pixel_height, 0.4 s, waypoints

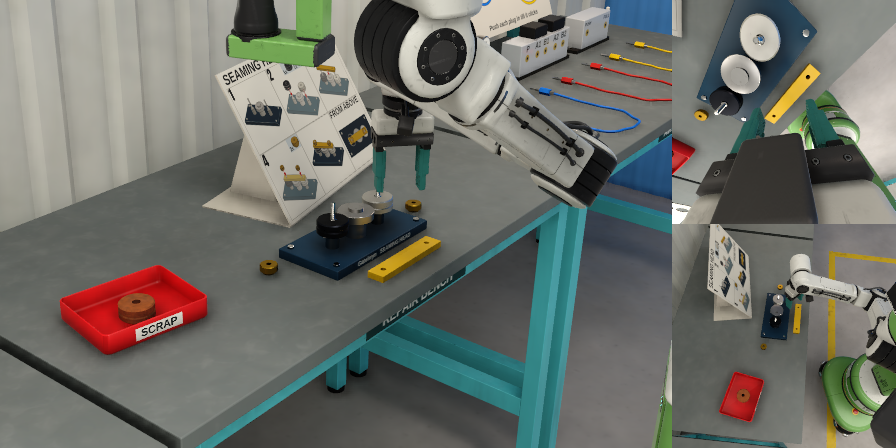R 117 664 1559, 0 100 0, 99 0 17, 60. Base. Camera 797, 1 43 90, 100 -1 0

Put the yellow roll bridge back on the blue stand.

R404195118501591500500
